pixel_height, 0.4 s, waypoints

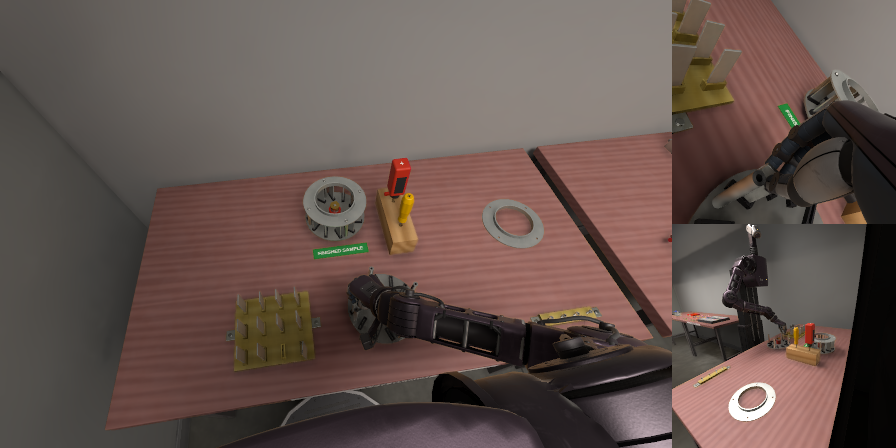R 50 707 251, -5 100 6, -56 -8 82, 0, tips 12 33 105, 20 46 105, 5 45 105, -9 36 47, -18 35 42. Base. Head -14 56. Camera 797, 0 83 55, 100 0 0

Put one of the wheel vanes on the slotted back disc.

R357300089500500500506t500497500i500503500m500503500r500500501l500500500 B500500500
